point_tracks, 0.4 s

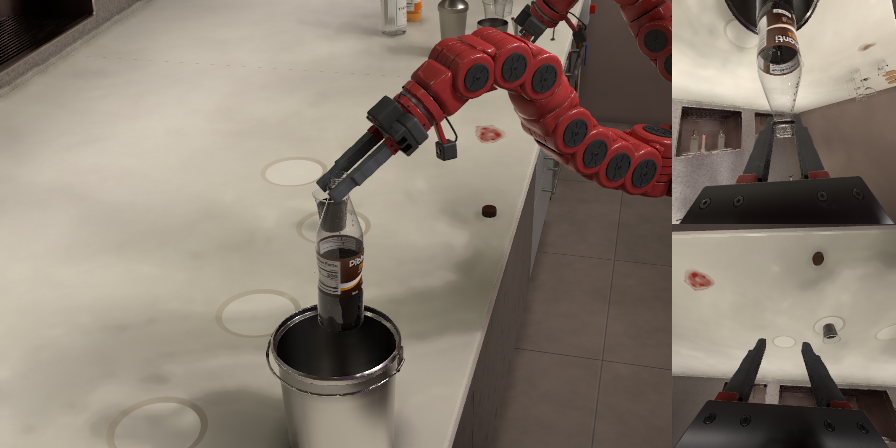R 341 -323 2025, -49 62 61, -40 47 -79, 52. L -5 -49 1301, -73 68 -3, 43 43 -79, 26. Camera 1028, -5 -87 -49
0: (536.6, 22.6, 1.951)
1: (505.5, 60.2, 2.053)
2: (496.2, 72.3, 1.996)
10: (397.7, 124.7, 1.305)
11: (338.9, 193.2, 1.283)
12: (324.2, 179.4, 1.319)

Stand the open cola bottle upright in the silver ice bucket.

0: (536.8, 22.6, 1.951)
1: (505.6, 60.2, 2.053)
2: (496.3, 72.2, 1.996)
10: (398.4, 144.2, 1.319)
11: (339.8, 211.7, 1.298)
12: (326.1, 198.5, 1.332)
